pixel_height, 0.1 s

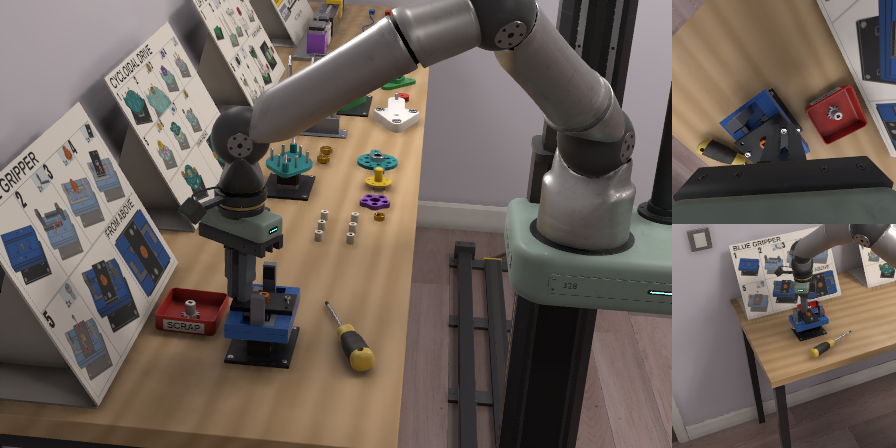R -104 678 1305, 0 100 0, -81 0 59, 9. Camera 765, 2 40 92, 100 -4 0

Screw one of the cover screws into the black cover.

R239289086500498500513
